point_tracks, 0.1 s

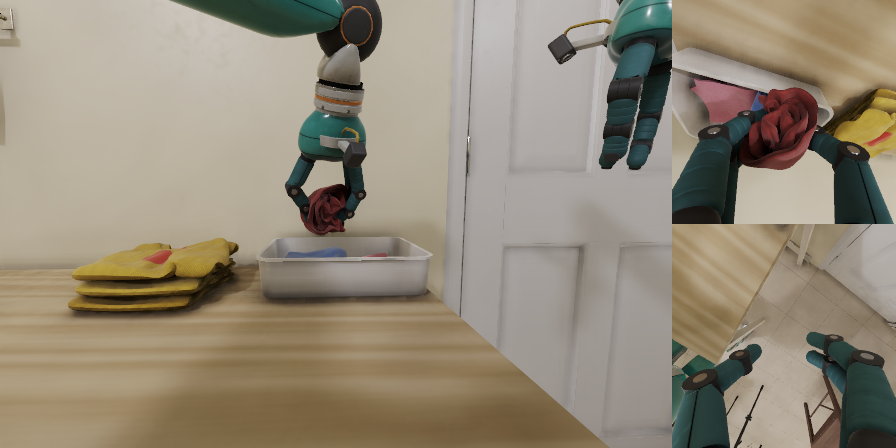R 296 -77 300, -9 98 15, 76 -3 65, 49, tips 0 -34 145, 12 33 147, -12 33 147. L -20 -17 435, -14 84 52, -94 4 -33, 20, tips 0 19 145, 12 -20 147, -12 -16 147. Base. Head 0 6. Camera 951, 0 -99 -10
0: (649.1, 23.0, 0.282)
1: (614.7, 143.7, 0.278)
2: (622.5, 153.0, 0.323)
3: (0.000, -0.034, 0.145)
4: (0.012, 0.033, 0.147)
5: (-0.012, 0.033, 0.147)
10: (333.0, 131.8, 0.373)
11: (308.9, 212.3, 0.428)
12: (334.2, 211.6, 0.441)
13: (0.000, 0.019, 0.145)
14: (0.012, -0.020, 0.147)
15: (-0.012, -0.016, 0.147)
base: (0.000, 0.000, 0.000)
head: (0.002, 0.101)

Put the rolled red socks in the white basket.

0: (648.8, 23.1, 0.282)
1: (614.4, 143.6, 0.278)
2: (622.2, 153.0, 0.323)
10: (345.6, 136.3, 0.392)
11: (323.4, 212.0, 0.452)
12: (346.7, 211.3, 0.462)
13: (0.000, 0.018, 0.145)
14: (0.012, -0.018, 0.146)
15: (-0.012, -0.015, 0.146)
